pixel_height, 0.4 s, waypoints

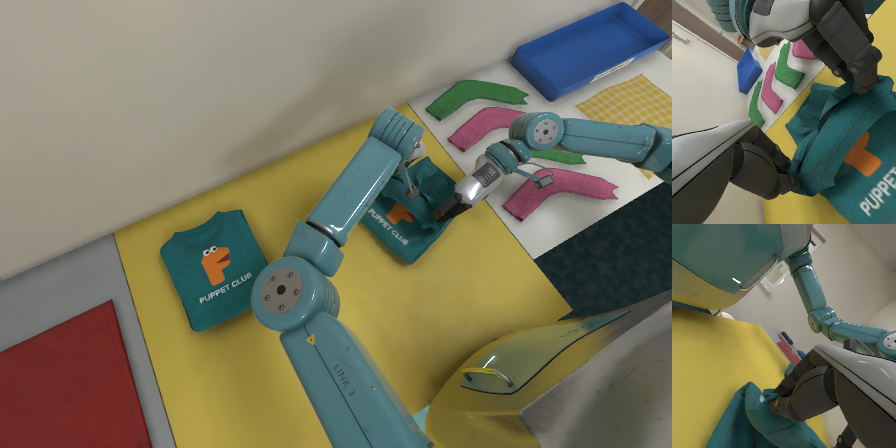R 225 605 267, -38 91 -18, -69 -41 -60, 2, tips 13 36 125, 17 53 126, 4 53 126. L 125 607 380, -28 96 8, -75 -17 -64, 0, tips 14 -34 125, 21 -49 125, 5 -49 125. Base. Camera 722, 0 92 38, 100 0 0

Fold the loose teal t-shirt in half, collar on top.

R449211098496500504498t505525490i502483493m501491495 L398166097500500504500t503475491i499513494m500505497 B500500500
